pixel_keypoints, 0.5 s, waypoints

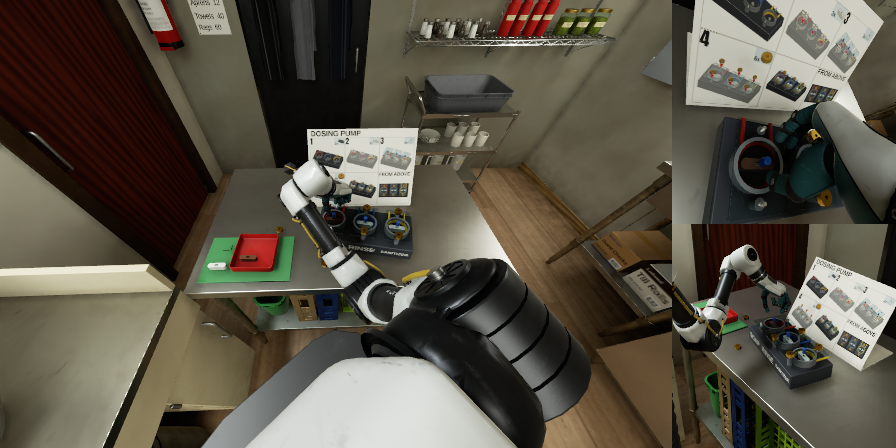R -8 -60 754, 0 64 77, 57 -63 53, 36, tips 15 21 124, 24 72 125, 6 72 125, -10 40 66, -21 39 59. Base. Head -40 50. Camera 682, 0 -64 -77

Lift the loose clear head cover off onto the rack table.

R496440532493485532500474524t500504500i500497500m500496500r500500500l500500500 B500500500
